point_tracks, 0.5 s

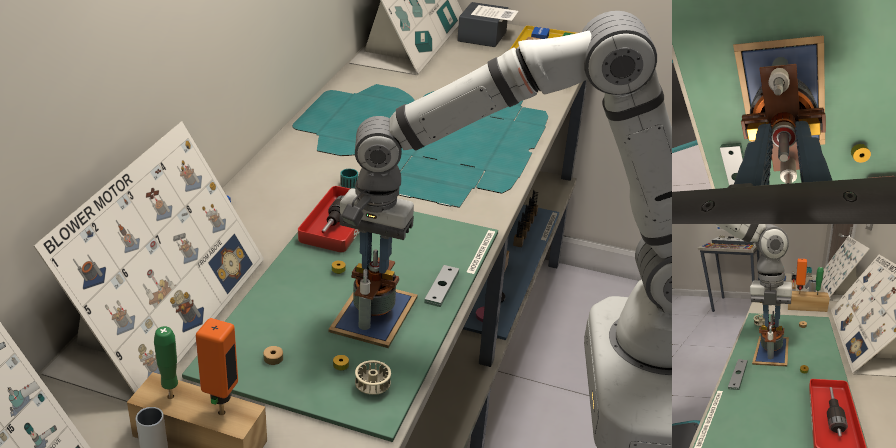R 65 64 1615, 0 83 55, -92 -22 33, 20. Camera 1067, 0 -83 -55
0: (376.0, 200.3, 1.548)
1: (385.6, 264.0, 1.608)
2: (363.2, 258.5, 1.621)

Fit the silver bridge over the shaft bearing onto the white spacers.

0: (375.9, 199.4, 1.547)
1: (389.5, 264.2, 1.605)
2: (359.2, 256.8, 1.623)
